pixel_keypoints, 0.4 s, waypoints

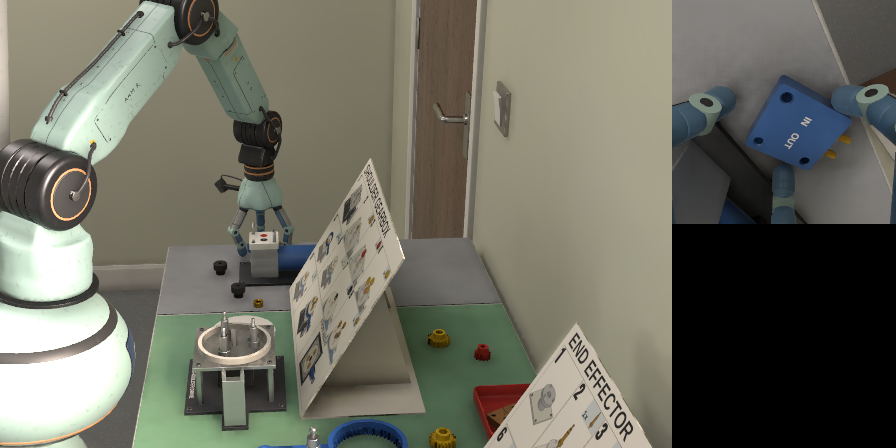R -151 42 2042, 0 91 41, 82 -24 53, 73, tips 0 -44 146, 38 22 147, -39 22 147. Base. Camera 878, 0 -92 -40

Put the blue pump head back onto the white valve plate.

R424449500411536503440524498t500521500i497499500m505498499 B500500500
